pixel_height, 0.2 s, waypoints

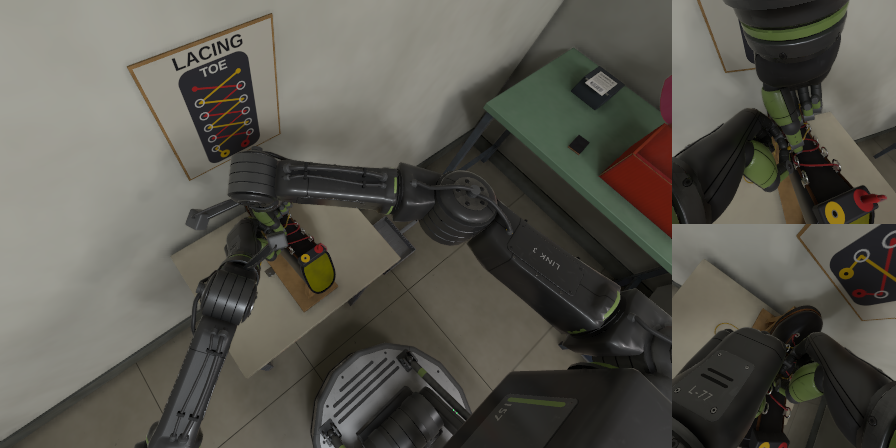R -47 618 271, 39 88 -28, -37 43 83, 0, tips 15 36 123, 16 58 124, 6 44 72, -10 40 65, -22 40 59. L -57 639 259, 50 80 33, 60 -5 -80, 0, tips 18 -38 106, 19 -51 108, 7 -44 68, -9 -41 61, -21 -40 55. Base. Camera 800, 10 90 42, 99 -11 0

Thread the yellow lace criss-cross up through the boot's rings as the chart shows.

R280228181500500500501t499496501i499504502m500500502r500500501l500500501 L273237161t501498499i501503498m500500500r500500500l500500500 B500500500
